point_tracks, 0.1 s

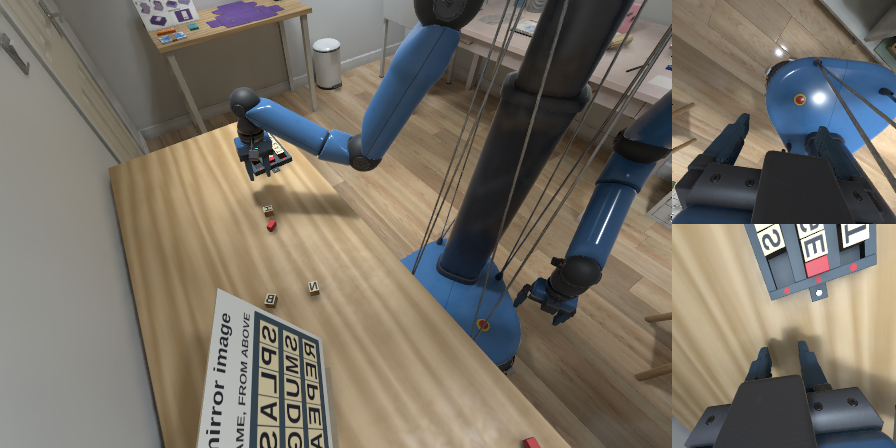R -233 -154 925, -4 64 77, 91 -29 29, 40. L 580 251 881, 6 63 77, -84 -38 38, 94. Base. Camera 1448, -6 -63 -77
0: (251.5, 138.5, 0.833)
1: (248.7, 174.6, 0.917)
2: (268.0, 169.9, 0.934)
10: (556.3, 290.6, 0.788)
11: (514.5, 300.2, 0.902)
12: (557.6, 319.6, 0.859)
base: (0.000, 0.000, 0.000)

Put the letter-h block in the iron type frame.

0: (257.8, 150.6, 0.800)
1: (252.3, 186.6, 0.883)
2: (272.8, 182.9, 0.899)
10: (556.3, 290.5, 0.788)
11: (514.5, 300.2, 0.902)
12: (557.5, 319.5, 0.859)
